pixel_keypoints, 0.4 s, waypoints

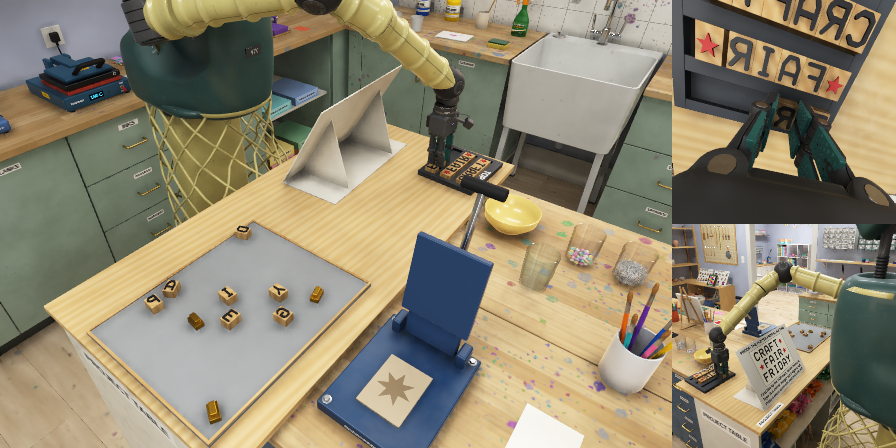R 316 -203 1435, 2 80 60, -65 47 -60, 25. Base. Camera 770, 0 -79 -62

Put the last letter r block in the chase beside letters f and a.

R607348501604399500599405504 B500500500
